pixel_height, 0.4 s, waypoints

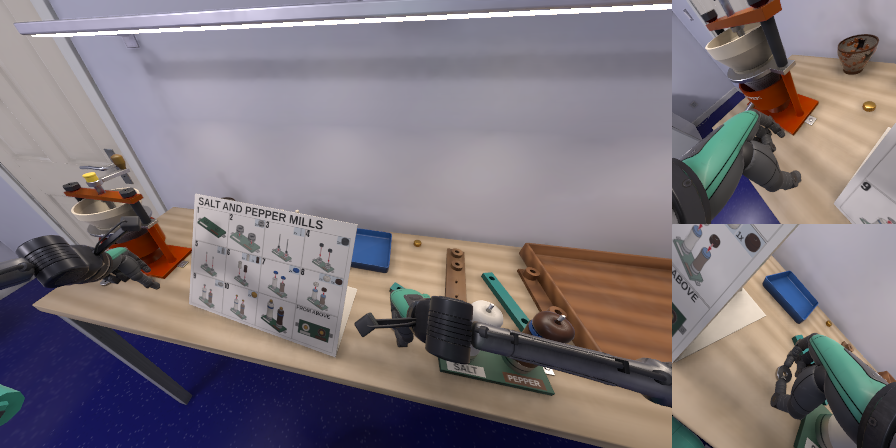R 123 472 250, 0 100 0, 1 0 100, 11, tips 18 28 107, 18 64 108, 7 45 63, -10 41 57, -22 41 51. L -466 428 361, 19 96 21, 74 0 -67, 39, tips 15 -9 124, 15 -84 126, 6 -43 74, -10 -40 66, -21 -40 59. Base. Camera 508, -1 61 80, 100 2 0

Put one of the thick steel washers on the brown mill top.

R430305124499486500489t500507497i502491495m500500500r500501499l500500499 L148275080500500500499t500501500i500499500m500500500r500500499l500500499 B500500500
